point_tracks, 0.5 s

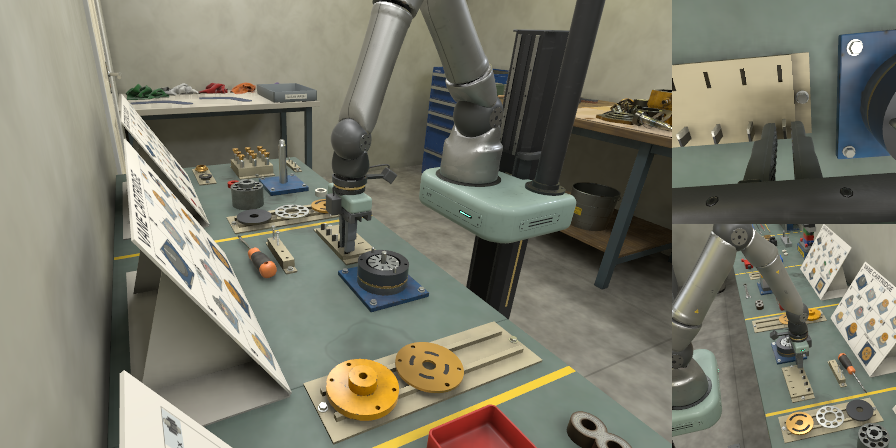R 24 42 891, -2 91 42, 42 39 -82, 13. Base. Camera 447, 2 -91 -42
0: (348.2, 189.3, 0.841)
1: (342.8, 239.3, 0.904)
2: (349.7, 245.9, 0.878)
base: (0.000, 0.000, 0.000)

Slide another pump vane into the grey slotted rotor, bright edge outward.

0: (348.5, 190.0, 0.841)
1: (344.4, 241.2, 0.899)
2: (348.6, 245.3, 0.883)
